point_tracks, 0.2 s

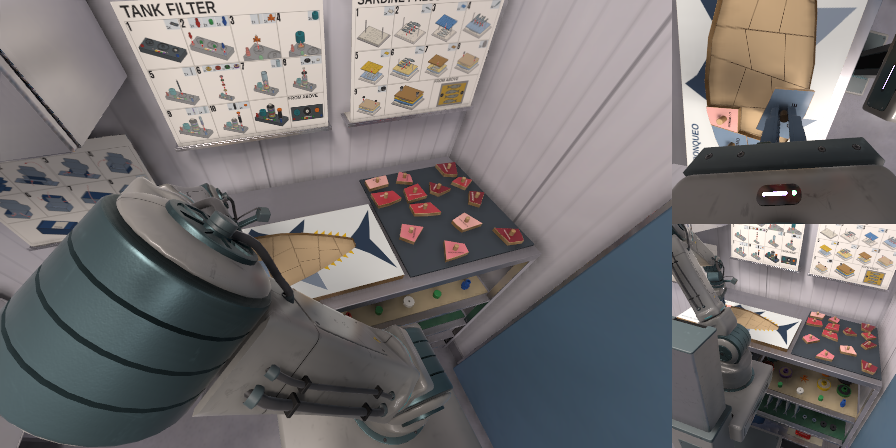R -206 104 637, 13 59 79, 55 62 -55, 11. Base. Head -17 49. Camera 640, 0 -66 -75
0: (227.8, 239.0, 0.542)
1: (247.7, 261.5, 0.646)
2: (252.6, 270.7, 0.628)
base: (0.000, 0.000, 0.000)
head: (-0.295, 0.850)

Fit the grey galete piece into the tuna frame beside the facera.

0: (211.4, 246.5, 0.542)
1: (234.4, 269.4, 0.643)
2: (237.2, 275.4, 0.632)
